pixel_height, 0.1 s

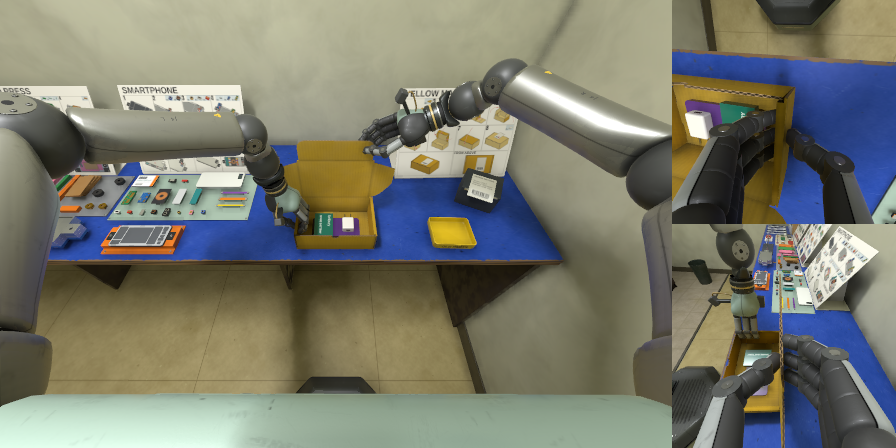R 84 381 546, -85 52 6, -1 -13 99, 0, tips 0 -10 144, 23 6 146, 0 5 146, -23 4 145. L -117 581 449, 20 98 0, -98 20 0, 4, tips 0 9 144, 23 -13 146, 0 -12 147, -23 -12 147. Base. Head 0 52. Camera 645, 0 79 61, 100 0 0

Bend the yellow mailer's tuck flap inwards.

R368149260530500500500t500521488i500488494m500489495r500491495 L295223063500500500496t500480489i500510495m500514494r500514494 B500500500
